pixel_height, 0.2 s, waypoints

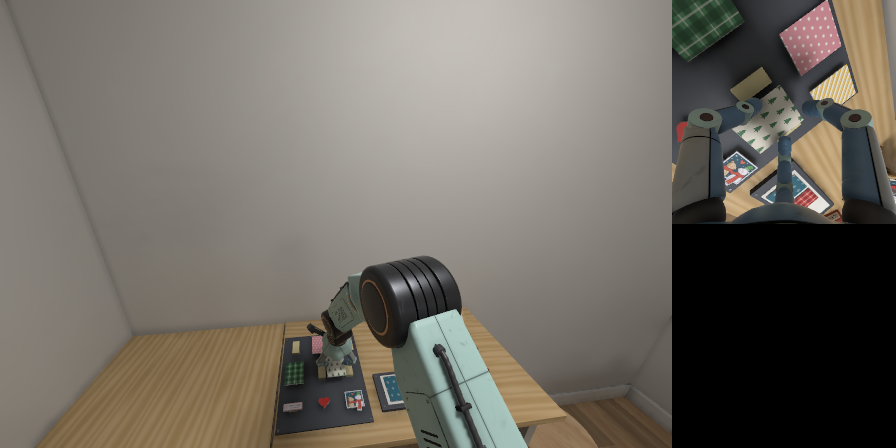R -1 679 582, -4 93 36, 82 -17 54, 53, tips 0 -36 146, 27 16 145, -30 19 146. Base. Camera 739, 0 34 94, 100 0 0

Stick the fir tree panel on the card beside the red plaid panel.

R351355071500500500485t500504499i500500500m503497499 B500500500
